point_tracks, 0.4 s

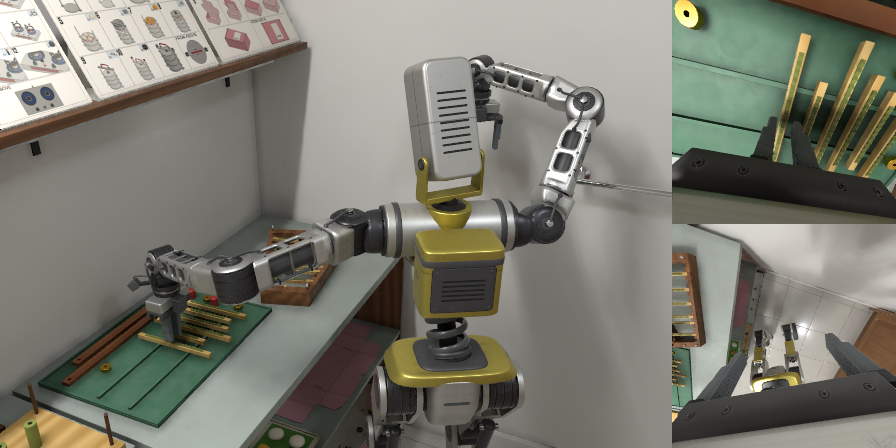R 375 -215 1702, 1 91 42, 100 -4 6, 110. L -408 273 1558, 1 91 42, 40 -39 83, 21. Base. Camera 960, -1 -91 -42
0: (476.1, 100.8, 1.651)
1: (448.9, 145.0, 1.698)
2: (495.6, 143.5, 1.706)
10: (166.1, 290.9, 1.508)
11: (176.9, 327.9, 1.575)
12: (166.8, 336.6, 1.541)
base: (0.000, 0.000, 0.000)

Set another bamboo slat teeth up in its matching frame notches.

10: (166.3, 296.7, 1.516)
11: (177.0, 333.2, 1.584)
12: (167.0, 341.9, 1.550)
